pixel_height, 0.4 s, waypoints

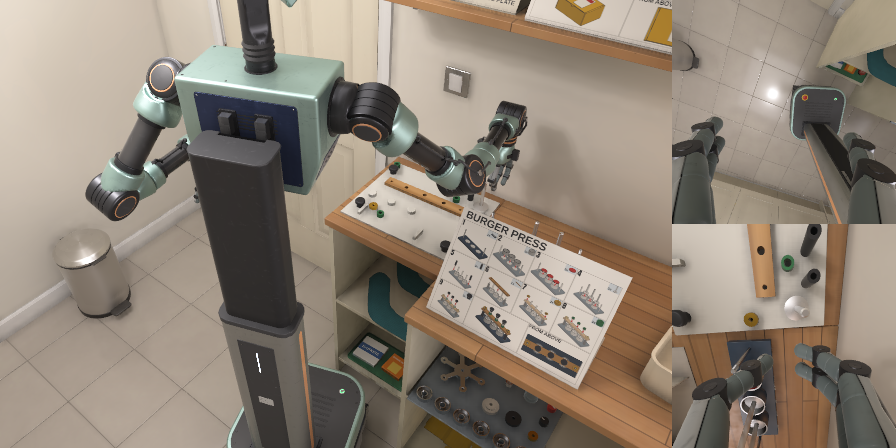R 462 1052 1362, 0 100 0, 62 0 79, 23, tips 0 -20 145, 12 19 147, -12 19 147. L -386 1077 1333, 0 100 0, 95 0 -32, 126, tips 0 75 145, 12 -74 147, -12 -74 147. Base. Camera 1203, -2 66 75, 100 3 0

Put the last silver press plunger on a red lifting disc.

R485174144500500500501t500500500i500500500m500500500 L219200127 B500500500
